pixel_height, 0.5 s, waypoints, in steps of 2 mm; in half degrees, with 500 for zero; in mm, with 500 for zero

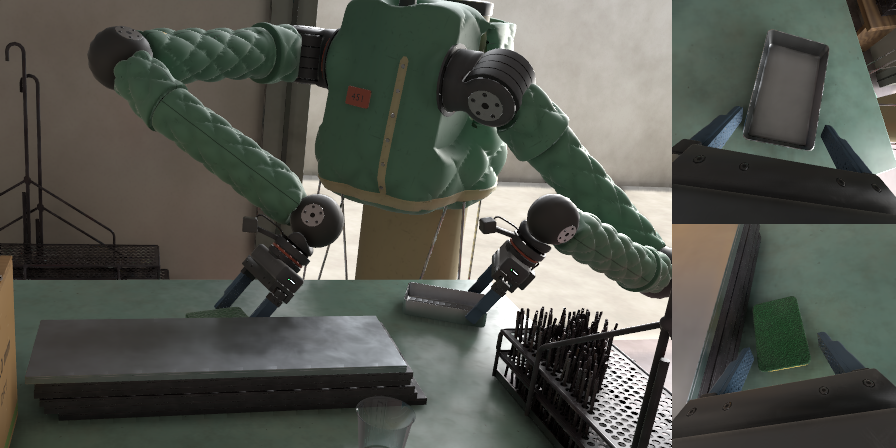R -113 554 1141, -58 76 -31, -48 0 88, 90. L 309 553 1292, -51 86 10, 20 0 98, 110. Camera 1331, 3 31 95, 100 -10 0

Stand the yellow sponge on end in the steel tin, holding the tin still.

R232318387500500500460 L472303387500500500473
